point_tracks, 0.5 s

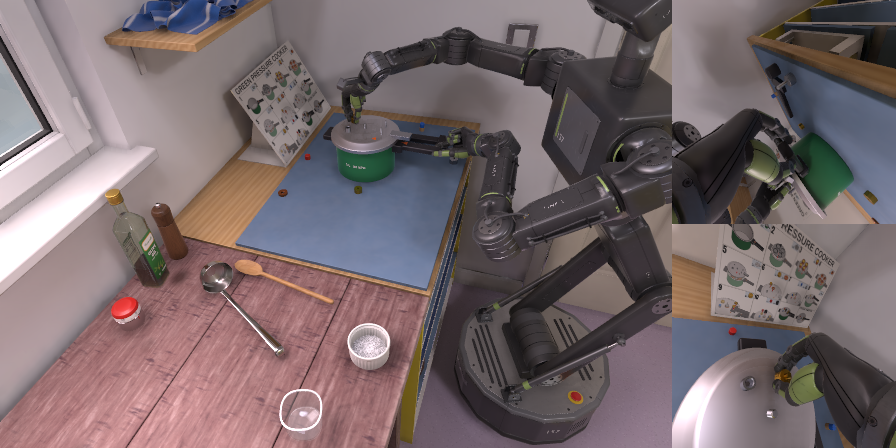R 54 -330 1419, 7 74 67, -53 -54 65, 13, tips 15 32 124, 24 56 125, 6 65 126, -10 43 56, -22 42 51. L 302 -215 1344, -89 8 46, -38 42 -82, 23, tips 15 -27 124, 24 -64 125, 6 -67 125, -10 -43 56, -22 -42 51. Base. Camera 877, -7 -74 -67
0: (350.7, 80.8, 1.339)
1: (355.3, 119.3, 1.408)
2: (349.5, 115.2, 1.430)
3: (0.015, 0.032, 0.124)
4: (0.024, 0.056, 0.125)
5: (0.006, 0.065, 0.126)
6: (-0.010, 0.043, 0.056)
7: (-0.022, 0.042, 0.051)
10: (478.9, 144.1, 1.290)
11: (435.6, 152.6, 1.327)
12: (438.5, 148.4, 1.362)
13: (0.015, -0.027, 0.124)
14: (0.024, -0.064, 0.125)
15: (0.006, -0.067, 0.125)
16: (-0.010, -0.043, 0.056)
17: (-0.022, -0.042, 0.051)
base: (0.000, 0.000, 0.000)

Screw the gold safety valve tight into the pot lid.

0: (351.4, 80.6, 1.340)
1: (355.2, 118.2, 1.414)
2: (351.6, 115.7, 1.427)
3: (0.019, 0.048, 0.119)
4: (0.022, 0.052, 0.122)
5: (0.005, 0.052, 0.121)
6: (-0.010, 0.042, 0.057)
7: (-0.022, 0.042, 0.053)
10: (479.2, 143.7, 1.290)
11: (436.4, 151.5, 1.333)
12: (438.3, 148.7, 1.356)
13: (0.015, -0.039, 0.121)
14: (0.023, -0.060, 0.124)
15: (0.006, -0.058, 0.122)
16: (-0.010, -0.044, 0.055)
17: (-0.021, -0.041, 0.051)
